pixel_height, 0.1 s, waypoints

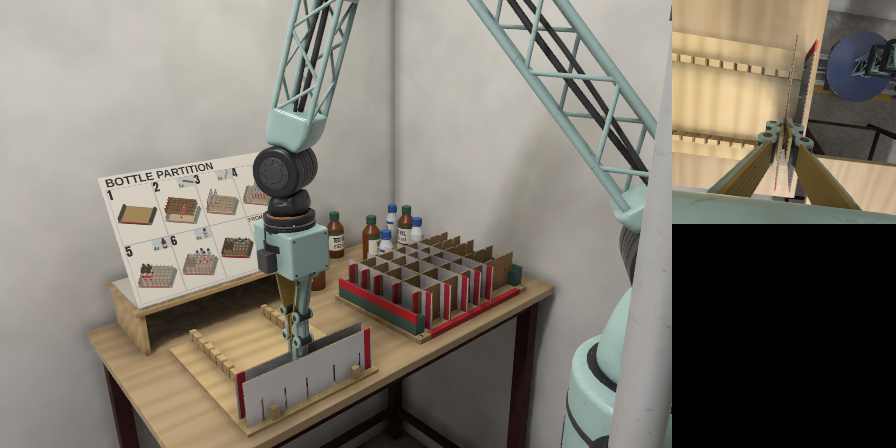R -88 519 857, 0 100 0, 62 0 -79, 1. Camera 620, -1 31 95, 100 4 0

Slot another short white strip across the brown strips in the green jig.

R297337121500499501499
